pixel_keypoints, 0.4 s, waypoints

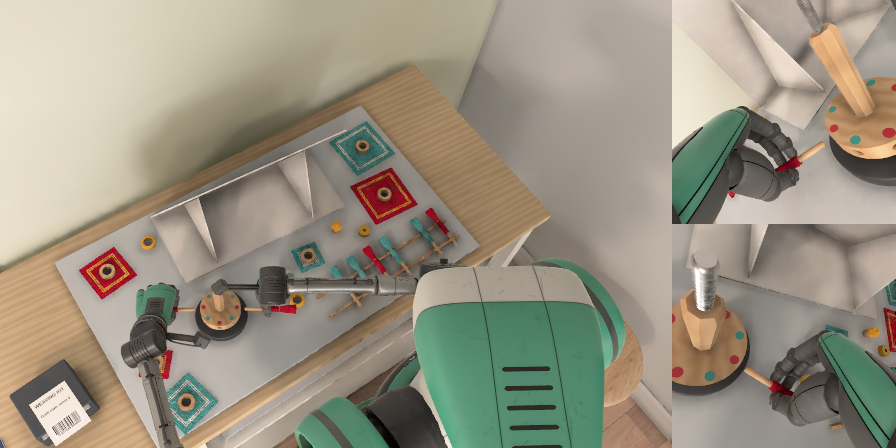R -148 179 1487, -5 71 70, -5 -70 71, 8, tips 15 34 124, 24 57 126, 6 57 125, -10 42 56, -22 41 51. L -353 180 1468, -9 27 96, 1 96 -27, 8, tips 15 -34 125, 24 -57 125, 6 -57 125, -10 -42 56, -22 -42 51. Base. Camera 2261, 8 -47 -88

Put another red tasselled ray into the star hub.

R422568501425628503425617499t502518494i498491497m500492496r500500500l501499501 L333610501341631502342616501t502482494i498507497m500509496r500500500l501501501 B500500500
